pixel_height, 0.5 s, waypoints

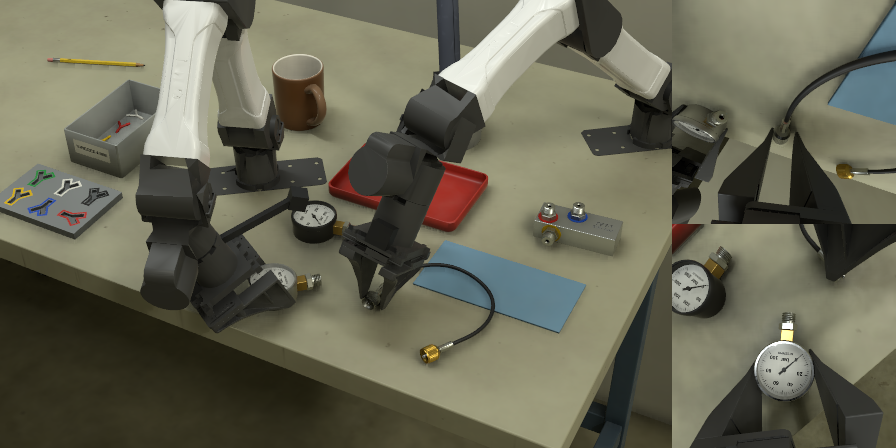R -105 954 1080, 37 91 20, 49 -1 -87, 62. L 22 953 1055, -39 85 -35, 84 18 -52, 27. Camera 969, -2 62 78, 100 3 0

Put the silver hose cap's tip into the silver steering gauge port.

R276285015499500501499 L375295016499501500492
